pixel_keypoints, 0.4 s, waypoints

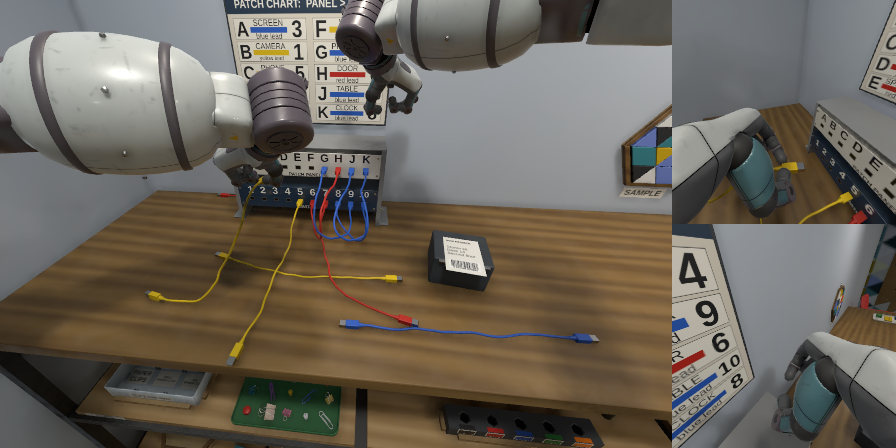R 126 -279 689, -14 41 90, 97 -15 21, 14, tips 24 34 133, 26 83 135, 9 54 93. L -167 -88 590, 8 41 91, 98 11 -14, 3, tips 25 -37 134, 28 -66 137, 9 -55 79. Base. Head -5 34. Camera 459, 0 -83 -56

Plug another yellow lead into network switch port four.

R565270500541335498555334501t500499500i500501500m500500500 L425430678442471650435469646t500489496i502512493m500500500 B500500500 E500500
